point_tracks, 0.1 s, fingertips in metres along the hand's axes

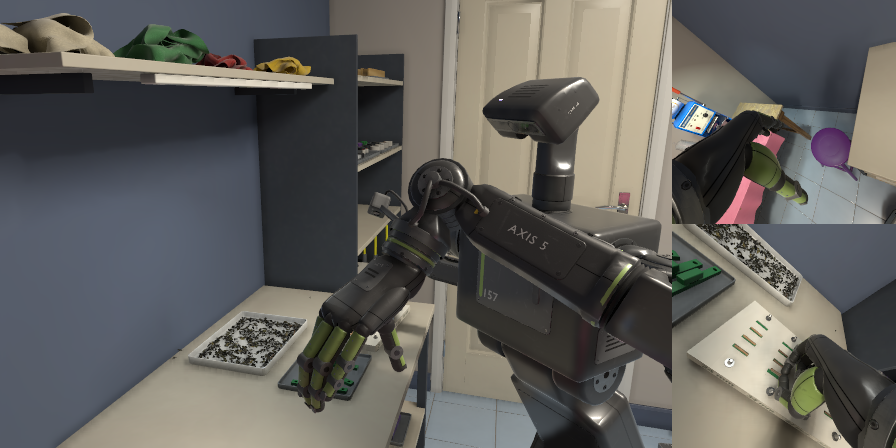R 118 289 1484, 0 97 24, -93 -9 36, 0, tips 18 38 106, 19 53 108, 7 44 65, -10 42 58, -22 40 53. L 21 168 569, 1 97 24, 88 -12 46, 96, tips 15 12 123, 21 -106 124, 4 -106 125, -13 -107 122, -28 -104 102. Base. Camera 662, -1 -97 -24
0: (376.3, 283.7, 1.455)
1: (378.9, 323.2, 1.481)
2: (372.3, 322.2, 1.488)
3 thumb: (0.018, 0.038, 0.106)
4 index: (0.019, 0.053, 0.108)
5 middle: (0.007, 0.044, 0.065)
6 ring: (-0.010, 0.042, 0.058)
7 little: (-0.022, 0.040, 0.053)
10: (353.9, 271.9, 0.541)
11: (397.0, 361.1, 0.596)
12: (307.1, 388.4, 0.542)
13 thumb: (0.015, 0.012, 0.123)
14 index: (0.021, -0.106, 0.124)
15 middle: (0.004, -0.106, 0.125)
16 ring: (-0.013, -0.107, 0.122)
17 little: (-0.028, -0.104, 0.102)
base: (0.000, 0.000, 0.000)

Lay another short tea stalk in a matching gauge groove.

0: (376.3, 286.4, 1.457)
1: (378.8, 325.8, 1.482)
2: (372.2, 324.7, 1.489)
3 thumb: (0.019, 0.042, 0.105)
4 index: (0.020, 0.050, 0.106)
7 little: (-0.022, 0.041, 0.053)
10: (353.9, 271.8, 0.541)
11: (397.0, 361.1, 0.596)
12: (307.1, 388.4, 0.543)
